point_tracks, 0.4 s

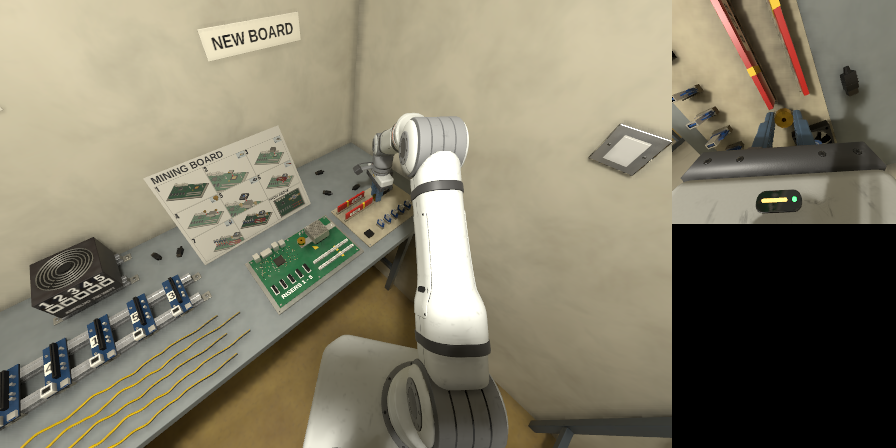R 155 -110 953, 0 63 78, -37 -72 58, 26. Base. Head 11 51. Camera 694, 0 -63 -78
0: (379.5, 169.8, 0.860)
1: (377.9, 198.5, 0.940)
2: (372.4, 190.6, 0.966)
base: (0.000, 0.000, 0.000)
head: (0.199, 0.887)

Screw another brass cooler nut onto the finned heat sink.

0: (380.2, 165.0, 0.842)
1: (378.2, 194.2, 0.924)
2: (373.0, 186.9, 0.948)
